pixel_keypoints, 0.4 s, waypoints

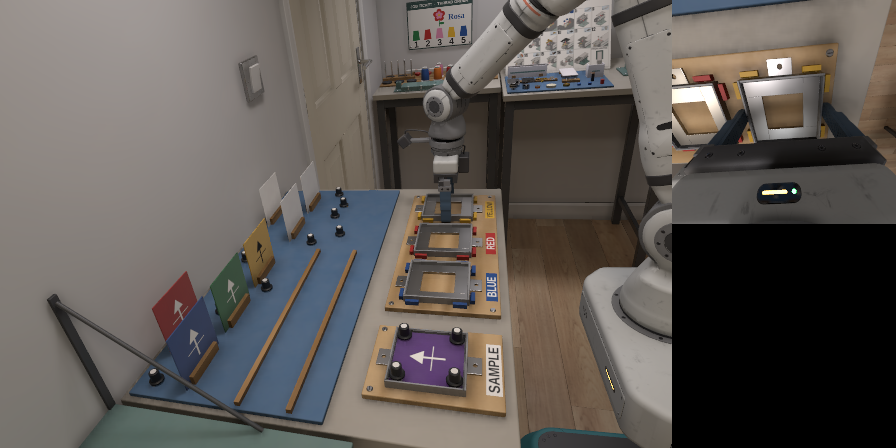R 245 -46 1007, 13 87 48, 26 -50 83, 107. Base. Camera 506, -13 -86 -48

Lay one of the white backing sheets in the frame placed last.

R593357488587456491592419492 B500500500
